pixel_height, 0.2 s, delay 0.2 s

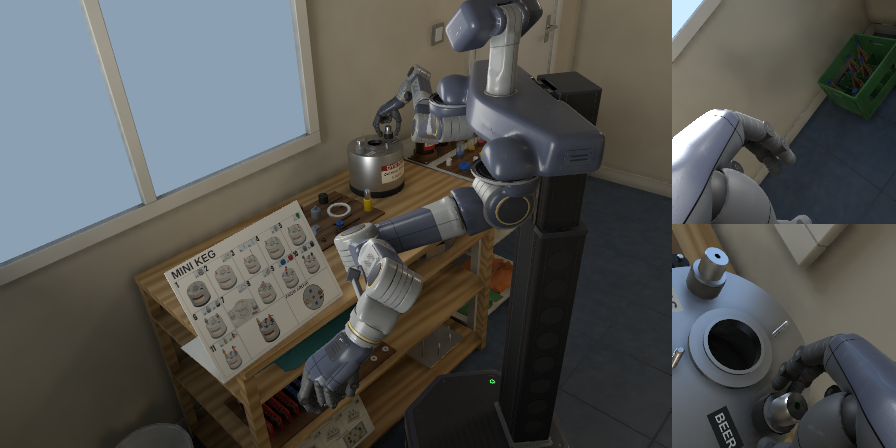R 132 786 1919, 0 100 0, -98 0 20, 42, tips 15 19 124, 24 75 126, 6 76 126, -10 40 66, -22 39 59. L -66 720 622, 0 100 0, 93 0 37, 45, tips 15 -17 124, 24 -76 126, 7 -77 125, -10 -40 66, -21 -39 60. Base. Camera 979, -4 52 85, 100 8 0

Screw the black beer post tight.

R387132193500500500494t500504500i500494500m501495500r500500500l500500500 L332396258500500500499t500500500i500500500r500500499l500500500
